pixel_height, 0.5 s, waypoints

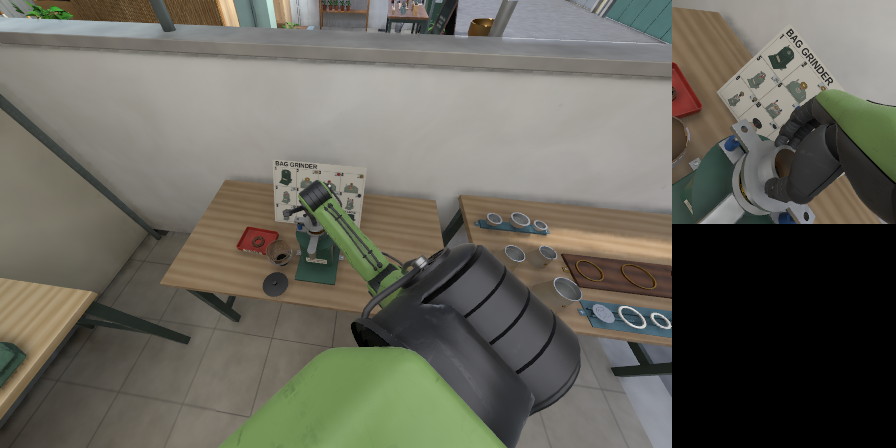R -82 611 489, 6 100 -1, -26 2 97, 39, tips 15 19 124, 24 70 125, 7 75 126, -10 43 55. Base. Head -40 53. Camera 893, 0 80 60, 100 0 0

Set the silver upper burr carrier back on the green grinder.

R312218270500500500485t502528492i498492498m500481494r500500500 B500500500 E501500
